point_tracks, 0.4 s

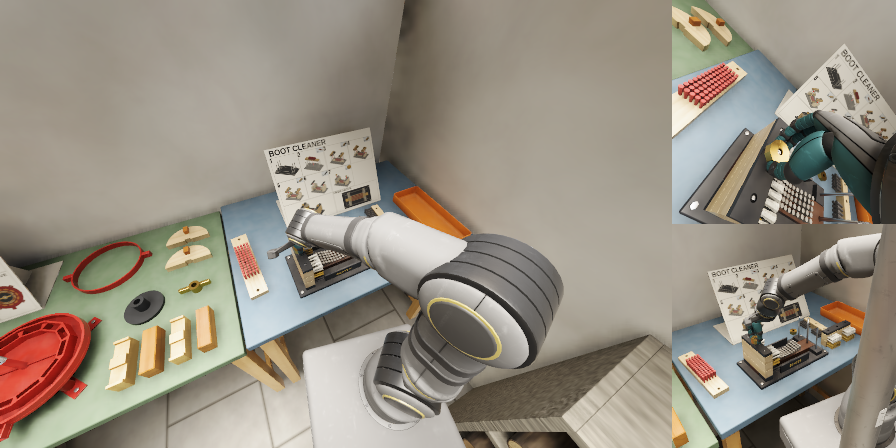R -105 69 642, 0 69 72, -32 -68 66, 23, tips 13 22 104, 20 58 105, 5 57 105. Base. Camera 658, 0 -68 -74
0: (292.6, 217.2, 0.556)
1: (300.0, 252.7, 0.628)
2: (296.9, 241.5, 0.656)
3: (0.013, 0.022, 0.104)
4: (0.020, 0.058, 0.105)
5: (0.005, 0.057, 0.105)
base: (0.000, 0.000, 0.000)

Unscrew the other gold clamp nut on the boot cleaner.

0: (291.7, 217.2, 0.553)
1: (301.6, 248.4, 0.637)
2: (293.7, 244.7, 0.646)
3: (0.013, 0.038, 0.099)
4: (0.019, 0.046, 0.102)
5: (0.005, 0.047, 0.102)
